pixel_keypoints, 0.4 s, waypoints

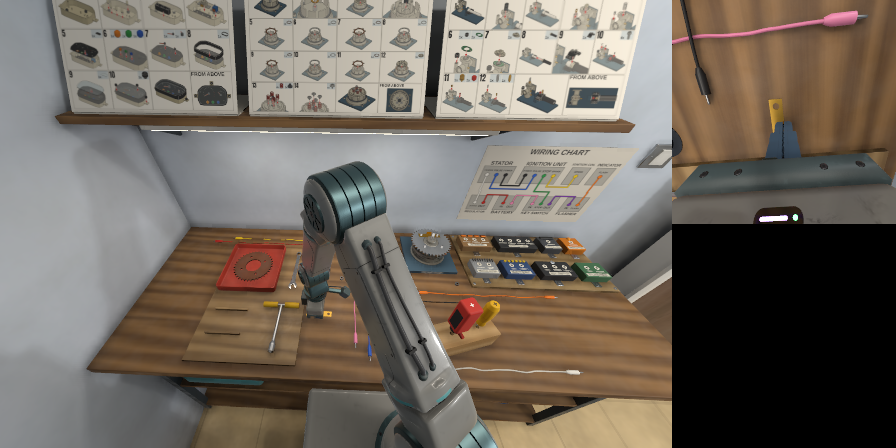R -58 296 794, 0 75 66, -5 66 -75, 1. Base. Head 2 41. Camera 761, 0 -75 -66

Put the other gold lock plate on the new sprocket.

R505540464505575463504579472 B500500500
